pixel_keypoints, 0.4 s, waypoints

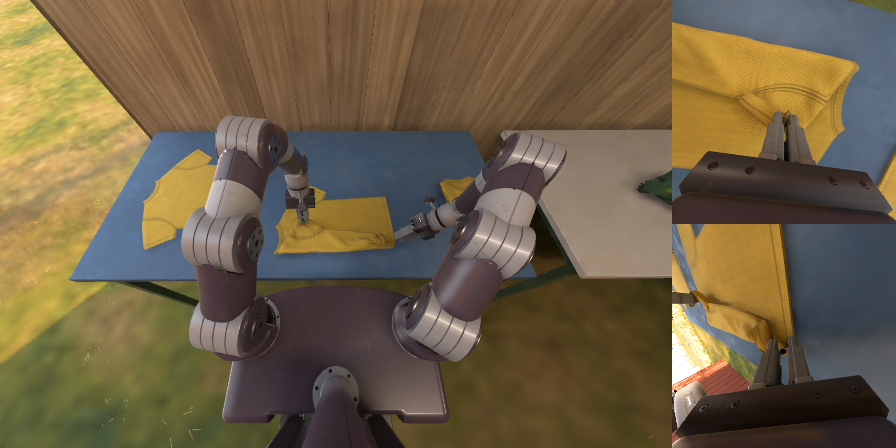R 228 43 799, -66 40 63, 74 26 62, 14. L -117 -17 812, 1 70 71, -100 4 -2, 9. Base. Head 0 60. Camera 753, 0 -50 -87

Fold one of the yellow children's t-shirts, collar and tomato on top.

R599492486564512485570514494 L463443502462479514472478514 B500500500
